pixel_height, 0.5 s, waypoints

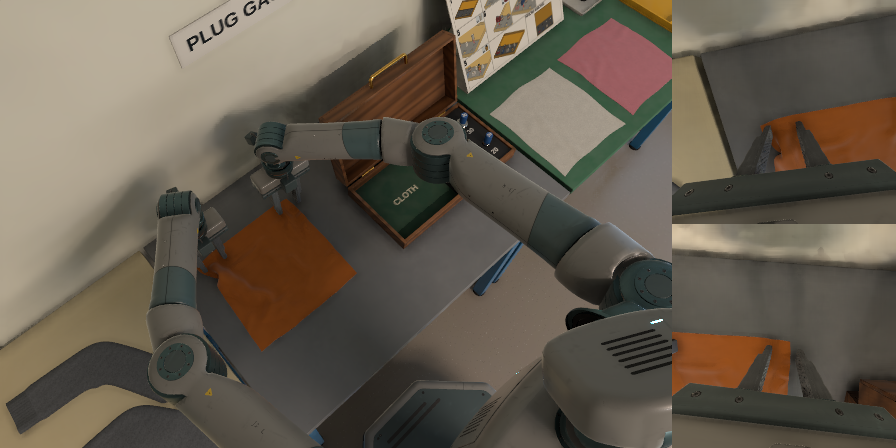R -157 1156 629, 0 100 0, 80 0 59, 44. L -332 1161 479, 1 100 0, 78 -1 63, 44. Base. Camera 1176, -3 90 44, 100 3 0

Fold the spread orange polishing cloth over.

R294198081500560500504 L209255066500476500503 B500500500
